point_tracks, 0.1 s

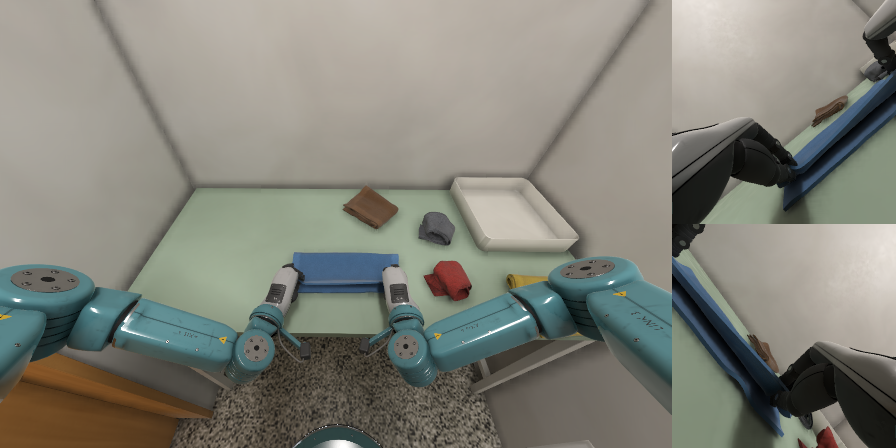R 140 138 610, 18 8 98, -9 -99 10, 0, tips 15 39 125, 22 49 125, 5 47 125. L -94 141 607, 15 10 98, -8 99 -9, 0, tips 13 -42 125, 22 -50 125, 2 -52 126. Base. Head -5 46. Camera 1365, 0 -69 -72
0: (393.0, 286.2, 0.492)
1: (390.7, 281.8, 0.609)
2: (389.8, 273.8, 0.611)
3: (0.015, 0.039, 0.125)
4: (0.022, 0.049, 0.125)
5: (0.005, 0.047, 0.125)
10: (279.7, 286.4, 0.489)
11: (297.3, 283.0, 0.606)
12: (298.1, 274.9, 0.607)
13: (0.013, -0.042, 0.125)
14: (0.022, -0.050, 0.125)
15: (0.002, -0.052, 0.126)
base: (0.000, 0.000, 0.000)
head: (-0.088, 0.803)

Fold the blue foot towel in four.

0: (393.2, 287.5, 0.491)
1: (390.8, 282.4, 0.608)
2: (389.9, 274.4, 0.610)
3: (0.019, 0.072, 0.108)
4: (0.018, 0.028, 0.114)
5: (0.005, 0.036, 0.119)
10: (279.5, 288.2, 0.486)
11: (297.2, 284.0, 0.604)
12: (297.9, 275.9, 0.605)
13: (0.019, -0.077, 0.108)
14: (0.018, -0.029, 0.114)
15: (0.005, -0.040, 0.119)
